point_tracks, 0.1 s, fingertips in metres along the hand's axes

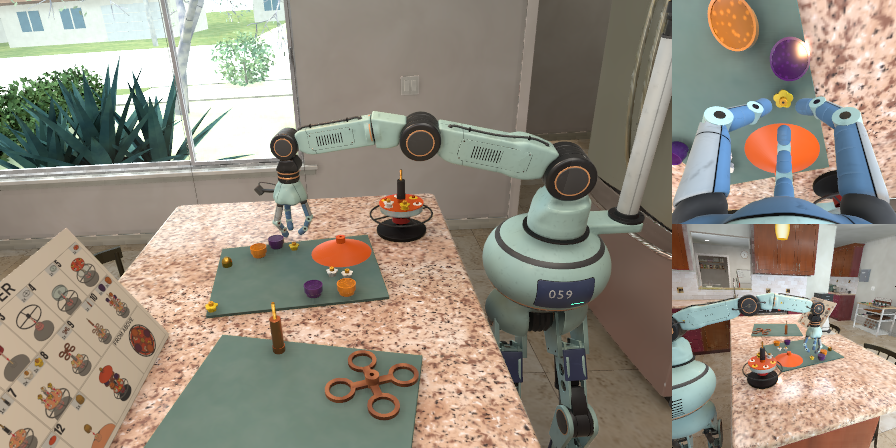R -124 16 1417, 3 90 43, 68 -33 66, 33, tips 0 -25 146, 21 12 146, -21 12 146. Base. Camera 1590, -6 -91 -42
0: (288.7, 189.2, 1.366)
1: (284.6, 231.6, 1.400)
2: (298.1, 225.4, 1.434)
3 thumb: (0.000, -0.025, 0.146)
4 index: (0.021, 0.012, 0.146)
5 middle: (-0.021, 0.012, 0.146)
base: (0.000, 0.000, 0.000)

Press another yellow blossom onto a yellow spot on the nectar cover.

0: (288.9, 192.0, 1.368)
1: (284.7, 234.3, 1.402)
2: (298.3, 228.0, 1.437)
3 thumb: (0.000, -0.025, 0.147)
4 index: (0.021, 0.013, 0.147)
5 middle: (-0.021, 0.013, 0.147)
